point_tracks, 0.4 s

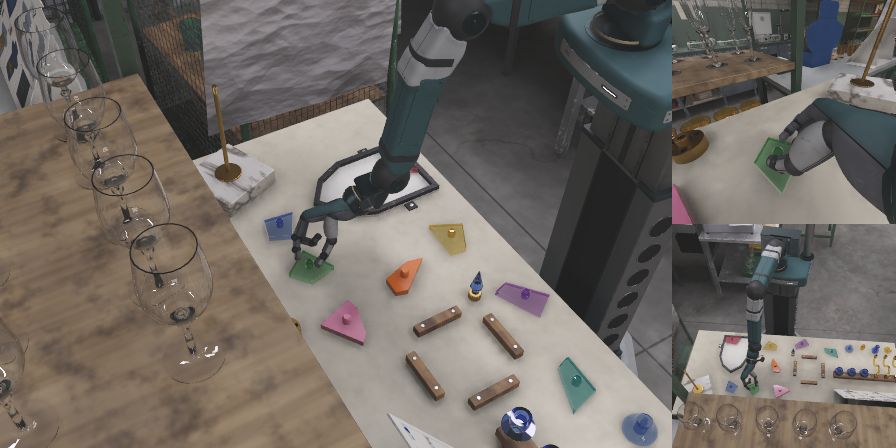R -55 68 1469, -27 96 11, -91 -29 29, 16, tips 15 25 125, 15 69 125, 6 43 74. Camera 1151, -1 -69 -73
0: (323.5, 199.5, 1.455)
1: (315.8, 259.0, 1.463)
2: (299.7, 253.6, 1.474)
3: (0.015, 0.025, 0.125)
4: (0.015, 0.069, 0.125)
5: (0.006, 0.043, 0.074)

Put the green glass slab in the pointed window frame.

0: (323.8, 202.6, 1.462)
1: (314.5, 261.3, 1.471)
2: (301.6, 256.9, 1.480)
3: (0.015, 0.030, 0.124)
4: (0.015, 0.065, 0.125)
5: (0.006, 0.043, 0.073)
